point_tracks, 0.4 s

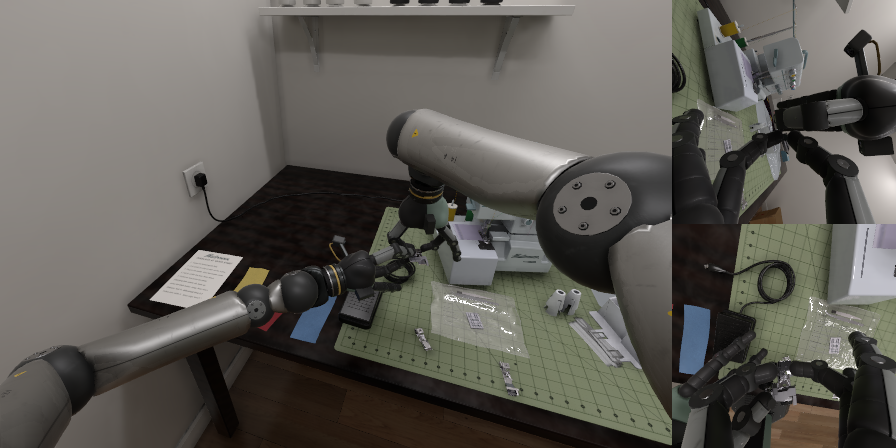R 174 56 676, 7 75 66, 100 -7 -3, 11, tips 0 -16 130, 23 79 145, 0 13 132, -23 77 145. L 144 68 651, 92 -24 31, 10 -61 -79, 3, tips 0 13 145, 23 -91 138, 0 -8 146, -23 -96 135. Camera 594, 0 -84 -55
0: (422.7, 205.2, 0.597)
1: (409.1, 249.9, 0.676)
2: (423.8, 248.9, 0.675)
3: (0.000, -0.016, 0.130)
4: (0.023, 0.079, 0.145)
5: (0.000, 0.013, 0.132)
6: (-0.023, 0.077, 0.145)
10: (352.1, 272.8, 0.614)
11: (406.5, 252.9, 0.641)
12: (403.4, 258.8, 0.660)
13: (0.000, 0.013, 0.145)
14: (0.023, -0.091, 0.138)
15: (0.000, -0.008, 0.146)
16: (-0.023, -0.096, 0.135)

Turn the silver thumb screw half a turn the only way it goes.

0: (422.4, 205.3, 0.597)
1: (411.5, 249.9, 0.676)
2: (420.9, 249.2, 0.676)
3: (0.000, -0.004, 0.121)
4: (0.023, 0.078, 0.145)
5: (0.000, -0.006, 0.120)
6: (-0.023, 0.078, 0.145)
10: (352.7, 277.6, 0.622)
11: (406.7, 254.7, 0.642)
12: (403.5, 257.3, 0.660)
13: (0.000, 0.009, 0.143)
15: (0.000, -0.003, 0.144)
16: (-0.023, -0.091, 0.138)
